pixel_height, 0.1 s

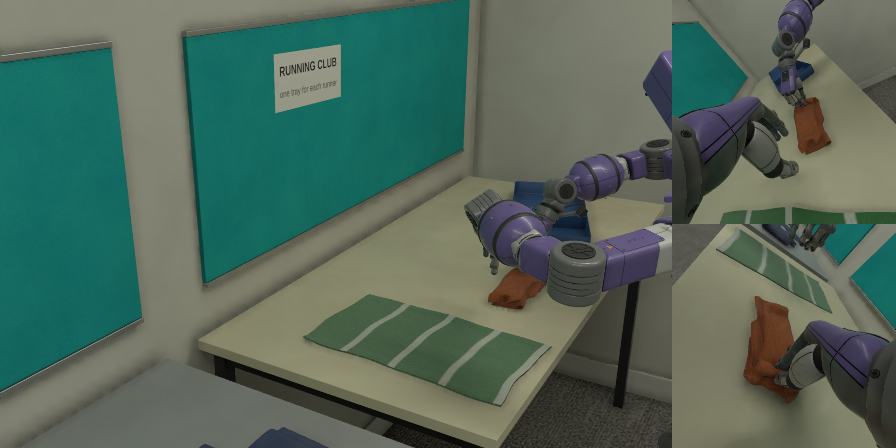R 503 791 1826, 0 100 0, -85 0 -53, 2, tips 15 35 125, 22 51 126, 4 53 126, -12 47 121. L 361 675 1601, 6 98 19, -31 19 -93, 45, tips 15 -17 124, 21 -76 126, 4 -77 125, -12 -77 122. Base. Camera 823, -1 34 94, 100 2 0

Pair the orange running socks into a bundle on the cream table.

R529267032500500500498t502512495i499502500m500505499r499509501 L495261148t500500500i500500500m500500500r500500500
